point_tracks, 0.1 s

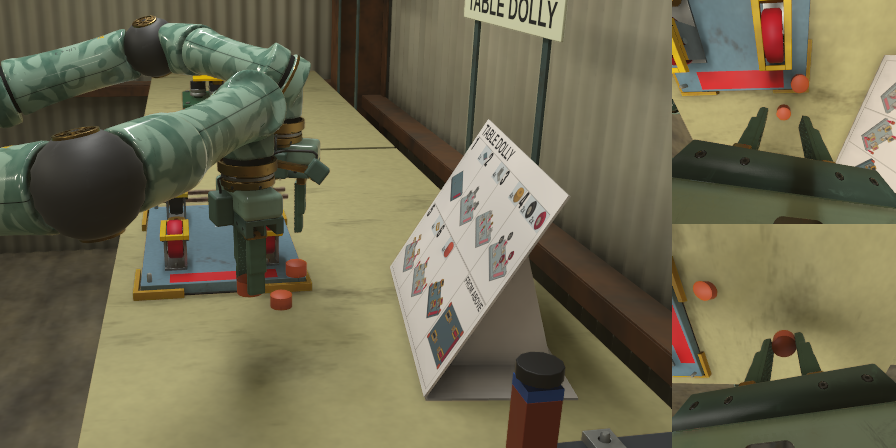R -105 67 983, -1 95 33, 43 30 -85, 31. L -82 -3 1159, -2 95 33, 100 5 -6, 45. Base. Camera 495, 2 -94 -33
0: (246.9, 183.4, 0.944)
1: (242.6, 270.2, 1.005)
2: (256.5, 284.9, 0.962)
10: (278.5, 139.9, 1.120)
11: (300.6, 222.0, 1.157)
12: (256.3, 219.9, 1.161)
base: (0.000, 0.000, 0.000)

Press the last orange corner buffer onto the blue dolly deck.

0: (247.1, 183.4, 0.944)
1: (246.8, 274.4, 0.992)
2: (252.4, 280.3, 0.975)
10: (279.2, 167.8, 1.104)
11: (302.1, 250.2, 1.141)
12: (257.2, 248.2, 1.145)
